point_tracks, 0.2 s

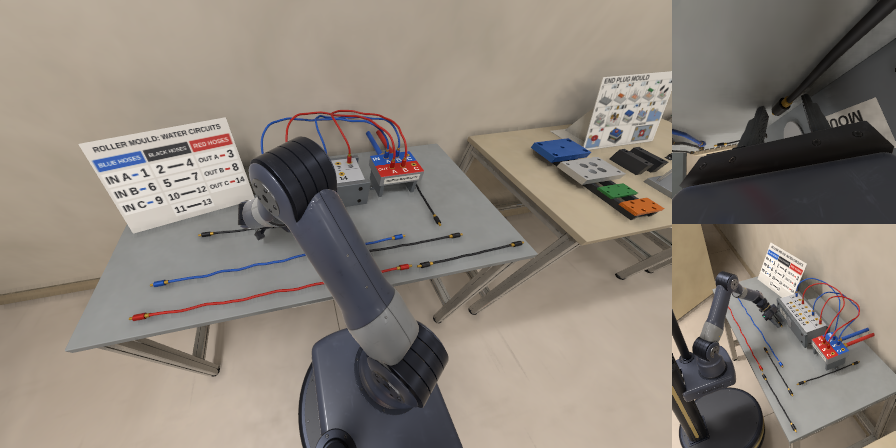R -122 -16 801, 46 4 89, -76 -50 42, 50. Base. Head -11 50. Camera 1425, 0 -64 -77
0: (277.6, 216.4, 0.695)
1: (307.7, 223.5, 0.786)
2: (294.1, 213.8, 0.816)
base: (0.000, 0.000, 0.000)
head: (-0.199, 0.881)

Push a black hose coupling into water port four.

0: (277.9, 217.1, 0.697)
1: (307.8, 224.0, 0.789)
2: (294.2, 214.3, 0.818)
